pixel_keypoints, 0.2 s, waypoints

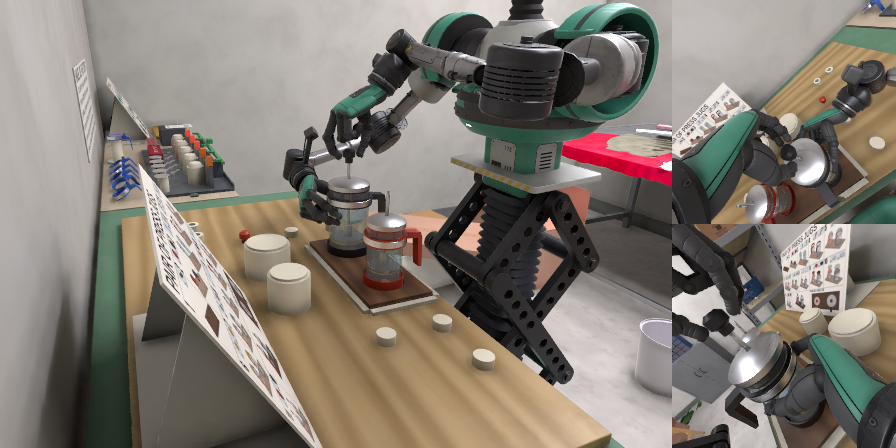R 19 -28 1033, 84 48 -27, -45 32 -83, 79, tips 14 0 125, 24 96 127, 6 91 126, -10 43 56, -22 41 51. L 26 -148 987, -2 93 37, 97 -8 25, 32, tips 15 -23 124, 24 -70 125, 6 -70 126, -10 -40 65, -21 -39 60. Base. Camera 466, 1 -93 -36

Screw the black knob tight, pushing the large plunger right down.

R462441498517471494499489506t500550492i501489502m498481498r501499501l501498502 L514300500523390499501391500t500499500i500500500m500501500r500500500l501500499 B500500499
